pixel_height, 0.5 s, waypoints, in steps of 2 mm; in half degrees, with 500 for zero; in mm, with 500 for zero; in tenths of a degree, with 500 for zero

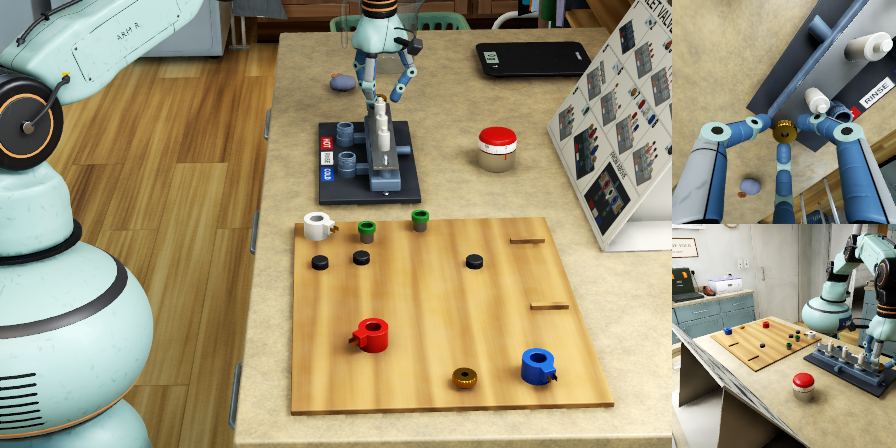R 63 759 1758, 1 100 0, -99 1 -15, 34, tips 0 -26 146, 21 12 146, -22 12 146. Base. Camera 1697, -1 50 87, 100 2 0

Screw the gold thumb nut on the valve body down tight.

R378095469500511500491t500509500i498499500m501500500 B500500500
